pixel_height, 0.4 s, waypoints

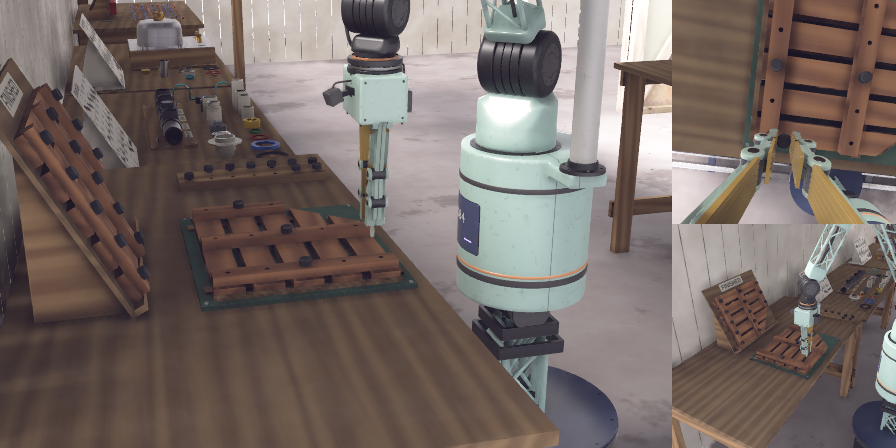R 56 494 1491, -2 100 2, -23 -2 97, 20. Base. Camera 613, 0 33 94, 100 1 0

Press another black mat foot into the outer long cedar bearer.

R380222104498500499480 B500500500
